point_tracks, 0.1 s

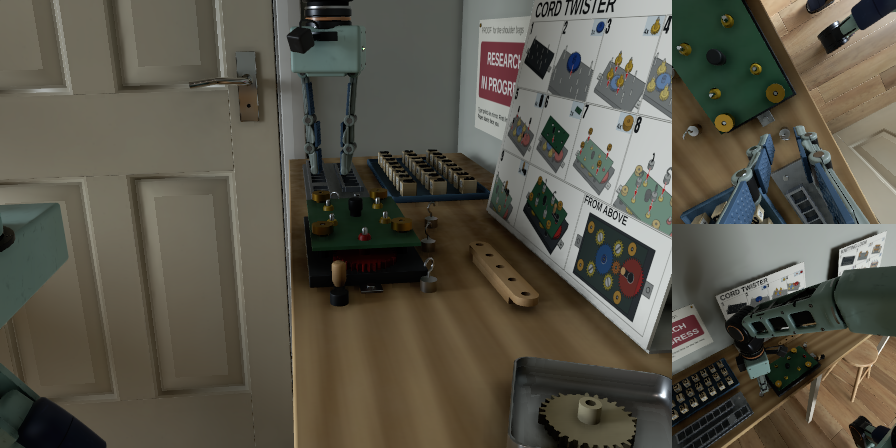R -7 -95 869, 2 95 31, -98 -4 17, 29. Base. Camera 261, -2 -95 -30
0: (328.3, 72.1, 0.832)
1: (346.8, 157.7, 0.865)
2: (313.2, 157.1, 0.873)
base: (0.000, 0.000, 0.000)

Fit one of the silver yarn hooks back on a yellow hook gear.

0: (331.0, 78.4, 0.846)
1: (349.0, 161.6, 0.884)
2: (315.8, 162.3, 0.884)
